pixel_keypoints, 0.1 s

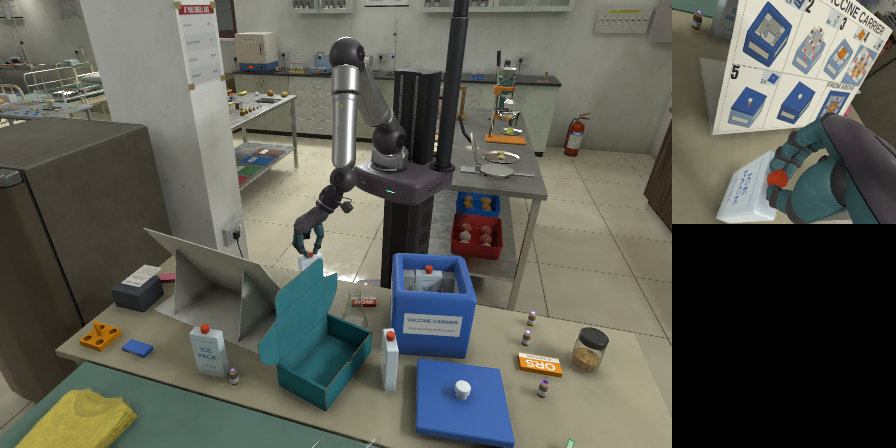R -78 81 1216, 1 88 47, -94 18 -30, 12, tips 15 32 124, 24 59 125, 7 58 125, -10 40 65, -21 40 58. Base. Camera 793, -1 -88 -47

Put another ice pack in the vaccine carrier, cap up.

R471469484476523483470525486t501514496i499494497m500494498r500500497l501500498
